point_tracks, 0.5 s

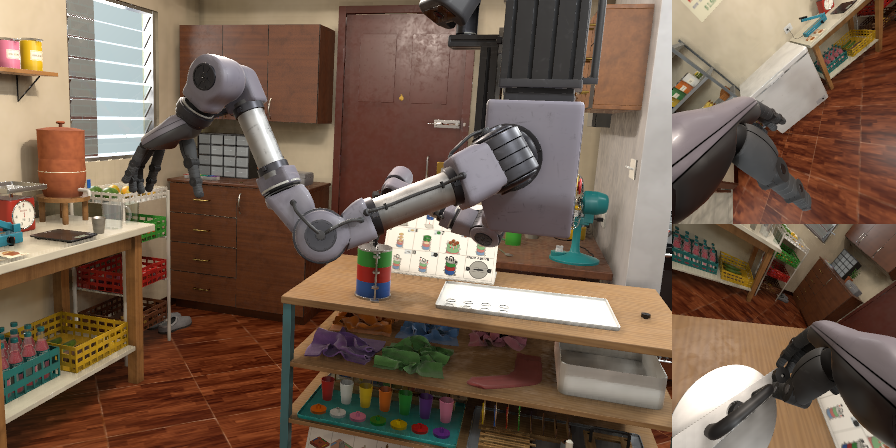R 125 37 2012, -4 98 18, -51 -17 84, 22, tips 15 28 124, 22 65 125, 5 66 126, -12 43 56, -28 40 51. L -299 -64 1095, -4 98 18, 93 10 -36, 96, tips 15 12 123, 26 -105 124, 5 -106 125, -16 -106 122, -40 -102 103. Base. Camera 1357, 4 -98 -18
0: (374.3, 198.4, 1.991)
1: (376.0, 235.3, 1.994)
2: (368.9, 232.9, 2.029)
3: (0.015, 0.028, 0.124)
4: (0.022, 0.065, 0.125)
5: (0.005, 0.066, 0.126)
6: (-0.012, 0.043, 0.056)
7: (-0.028, 0.040, 0.051)
10: (169.6, 120.6, 1.074)
11: (197.1, 190.3, 1.074)
12: (144.2, 185.1, 1.117)
13: (0.015, 0.012, 0.123)
14: (0.026, -0.105, 0.124)
15: (0.005, -0.106, 0.125)
16: (-0.016, -0.106, 0.122)
17: (-0.040, -0.102, 0.103)
base: (0.000, 0.000, 0.000)

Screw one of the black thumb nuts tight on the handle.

0: (374.5, 198.1, 1.991)
1: (380.4, 234.0, 2.014)
2: (365.3, 233.5, 2.012)
3: (0.015, 0.024, 0.124)
4: (0.022, 0.069, 0.125)
5: (0.005, 0.069, 0.125)
6: (-0.012, 0.042, 0.059)
7: (-0.028, 0.039, 0.054)
10: (169.8, 120.8, 1.074)
11: (197.3, 190.5, 1.075)
12: (144.4, 185.3, 1.117)
